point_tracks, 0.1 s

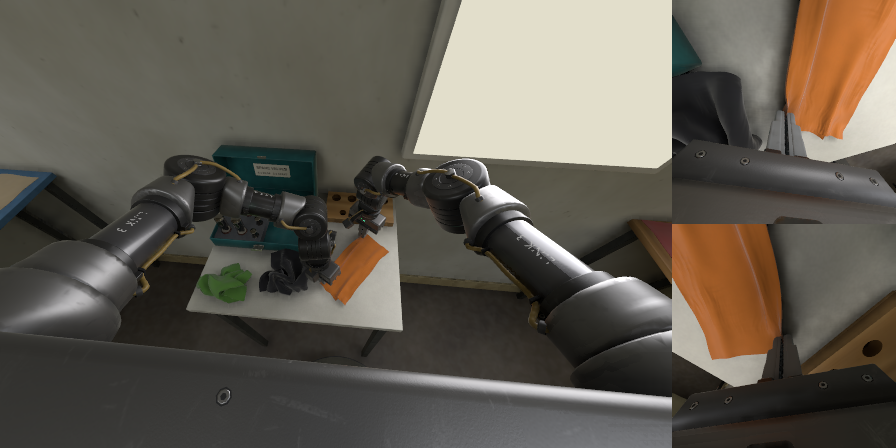R 93 33 857, -5 57 82, -79 -53 32, 2. L -40 171 759, 5 58 81, 79 48 -39, 2. Base. Head 5 55. Camera 740, 0 -57 -82
0: (367.1, 211.6, 0.758)
1: (364.2, 234.1, 0.853)
2: (359.1, 230.7, 0.860)
10: (318.0, 260.4, 0.661)
11: (325.0, 280.0, 0.755)
12: (319.6, 276.0, 0.763)
base: (0.000, 0.000, 0.000)
head: (0.086, 0.959)

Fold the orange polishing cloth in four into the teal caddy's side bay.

0: (367.1, 211.6, 0.759)
1: (366.0, 235.3, 0.851)
2: (357.4, 229.6, 0.863)
10: (318.0, 260.6, 0.662)
11: (326.2, 281.0, 0.754)
12: (318.3, 275.2, 0.766)
head: (0.087, 0.959)
